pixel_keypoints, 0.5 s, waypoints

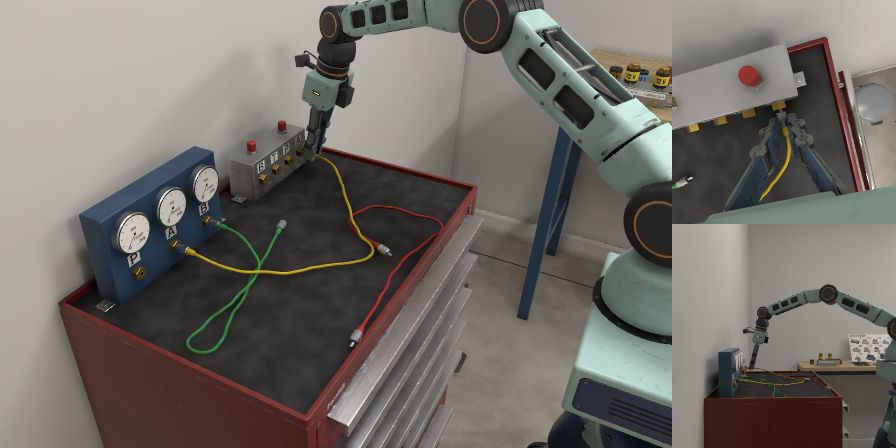R -49 -160 1306, -22 75 63, 49 -48 73, 13. Base. Camera 646, 0 -83 -55

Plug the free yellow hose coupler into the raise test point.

R481311503464384509469379502 B500500500
